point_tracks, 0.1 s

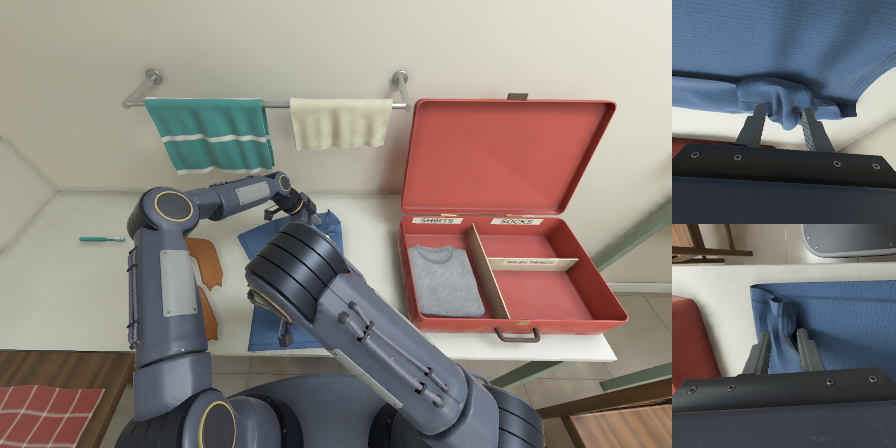R -28 260 750, 54 54 65, -84 38 38, 30. L -59 12 917, 48 52 71, -8 -78 62, 42. Base. Head 0 50. Camera 776, 0 -64 -77
0: (296.5, 304.4, 0.672)
1: (332.4, 317.5, 0.740)
2: (316.9, 322.2, 0.760)
10: (295.4, 206.2, 0.832)
11: (316.5, 219.3, 0.937)
12: (317.2, 234.2, 0.898)
base: (0.000, 0.000, 0.000)
head: (0.000, 0.874)

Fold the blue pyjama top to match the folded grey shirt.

0: (292.5, 304.4, 0.670)
1: (328.1, 318.0, 0.740)
2: (312.4, 322.5, 0.758)
10: (293.3, 205.6, 0.827)
11: (313.7, 218.6, 0.933)
12: (315.2, 233.5, 0.894)
head: (-0.003, 0.872)
